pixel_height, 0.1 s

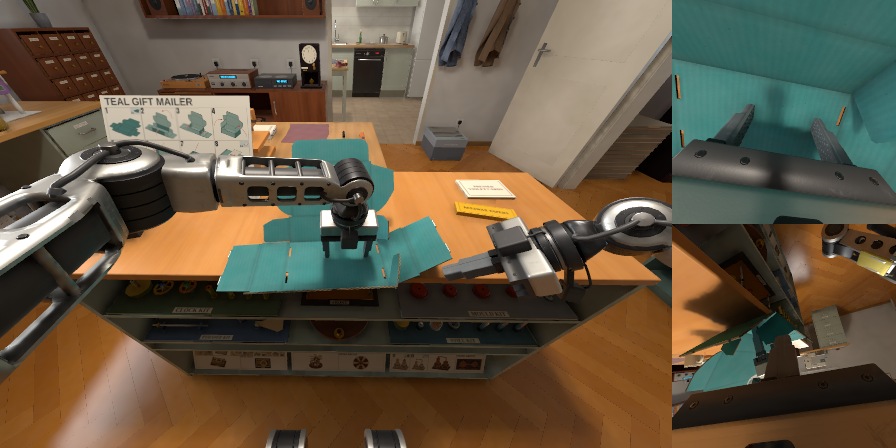R 198 317 230, -75 65 16, -21 0 -98, 0. L 25 399 349, 0 99 15, 100 0 2, 79. Base. Head 0 42. Camera 415, 0 67 74, 100 0 0

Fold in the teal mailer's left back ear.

R448268099499497497500 L345255005498500500501 B500500500 E501499
